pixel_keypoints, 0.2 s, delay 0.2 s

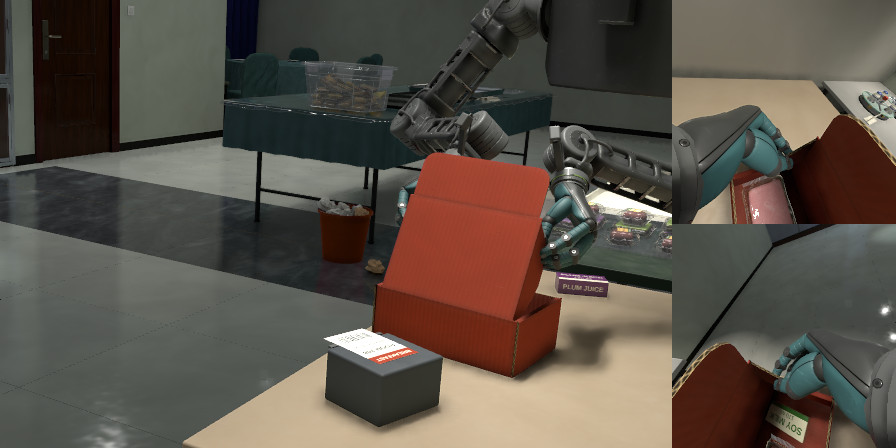R 141 2 1493, -15 78 -61, -88 18 44, 0, tips 18 41 124, 28 53 124, 5 57 124, -13 56 122. L 328 42 1362, -72 64 -27, -65 -47 60, 0, tips 15 -39 124, 21 -52 126, 4 -53 125, -13 -53 122. Base. Camera 1312, 6 -97 -23

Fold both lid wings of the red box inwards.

R583447520587514515575516512t502535480i492483492m500491496r501493497 L757493519705553513715560512t505463479i497523489m500510495r501506497 B500500500
